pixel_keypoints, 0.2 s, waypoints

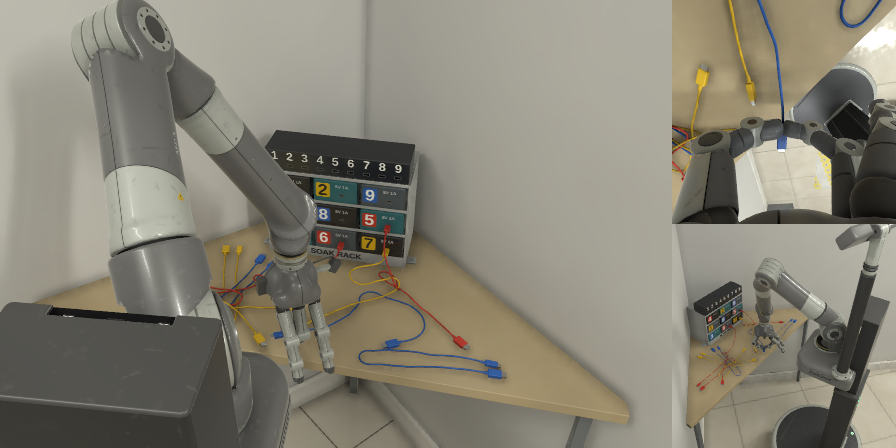R -88 212 1241, -4 83 56, 43 52 -74, 0, tips 0 -12 158, 30 111 167, 0 7 160, -30 110 167. Base. Camera 955, -1 -81 -59

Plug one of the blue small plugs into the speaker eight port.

R457585483454654483459663483t500511493i500494504m500484489r500495504 B500500500
